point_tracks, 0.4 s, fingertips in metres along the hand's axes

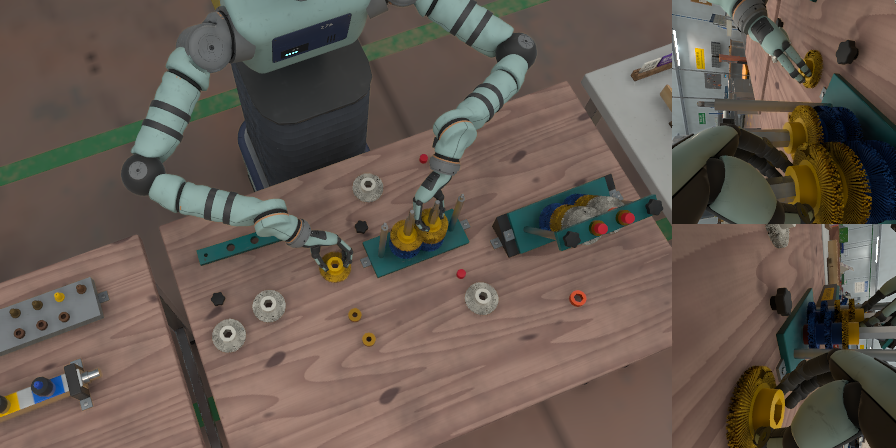R -7 93 1589, 24 81 53, 95 -32 6, 31, tips 14 23 104, 19 66 105, 3 67 105. L 216 -11 1534, 31 78 54, 82 -50 27, 31, tips 14 -23 105, 19 -65 106, 3 -67 105. Base. Camera 1525, -1 -39 -92
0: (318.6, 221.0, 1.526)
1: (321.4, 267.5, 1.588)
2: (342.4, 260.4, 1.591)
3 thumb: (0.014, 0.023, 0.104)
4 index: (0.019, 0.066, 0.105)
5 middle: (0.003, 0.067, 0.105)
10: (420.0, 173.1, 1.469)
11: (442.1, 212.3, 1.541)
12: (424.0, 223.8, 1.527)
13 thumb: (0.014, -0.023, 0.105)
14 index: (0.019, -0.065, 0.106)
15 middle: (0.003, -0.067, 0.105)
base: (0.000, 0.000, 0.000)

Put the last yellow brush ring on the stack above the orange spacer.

0: (318.4, 220.0, 1.520)
1: (324.5, 265.6, 1.582)
2: (339.0, 260.7, 1.584)
3 thumb: (0.015, 0.037, 0.100)
4 index: (0.018, 0.058, 0.104)
10: (420.0, 173.0, 1.468)
11: (439.6, 213.7, 1.538)
12: (426.6, 222.0, 1.528)
13 thumb: (0.014, -0.023, 0.104)
14 index: (0.019, -0.059, 0.105)
